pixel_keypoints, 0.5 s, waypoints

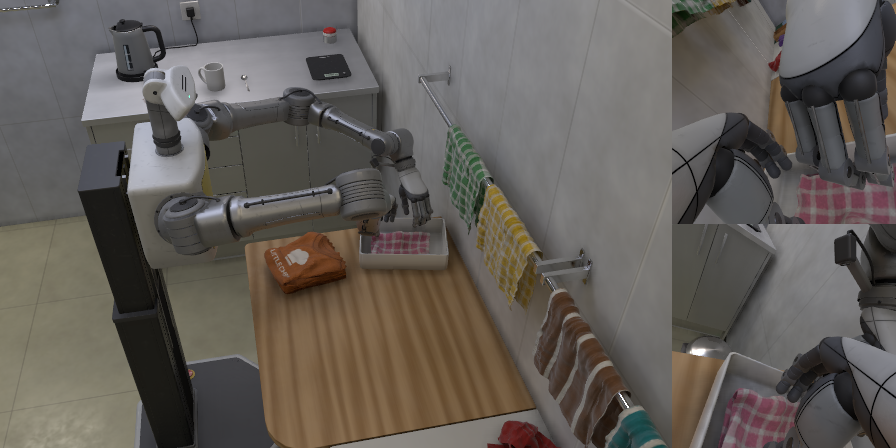R 132 2 1984, 6 73 68, 37 -65 67, 51, tips 13 17 134, 25 85 135, 6 84 135, -11 85 132. L 231 -22 2015, 6 80 59, -44 -51 74, 51, tips 13 -17 134, 25 -84 135, 6 -85 135, -11 -85 132. Base. Camera 1400, -3 -77 -63

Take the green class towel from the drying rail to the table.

R555451389552510402570481395t500500500i500500500m500500500r500500500 L560406432554456430579462433t500500500i500500500m500500500r500500500 B500500500
